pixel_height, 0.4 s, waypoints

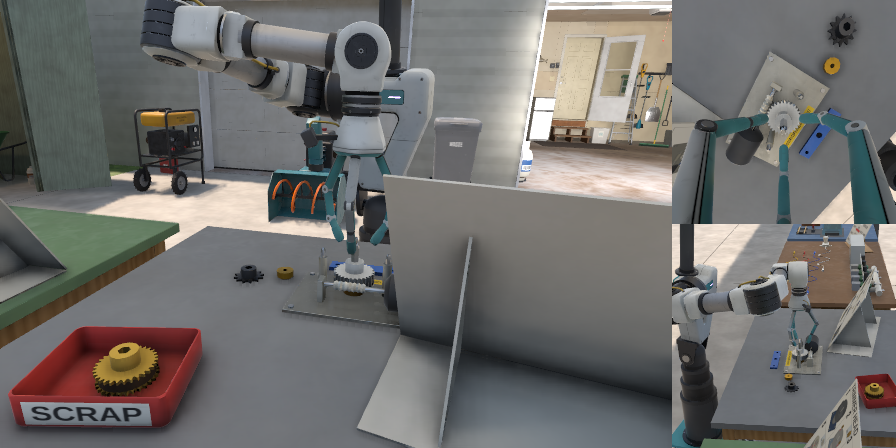R 39 238 648, 0 100 0, 22 0 98, 54, tips 0 -34 199, 29 17 199, -29 17 199. Base. Camera 340, 1 31 95, 100 -3 0

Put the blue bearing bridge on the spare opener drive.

R357216139500546500501t500500500i501500500m499500500
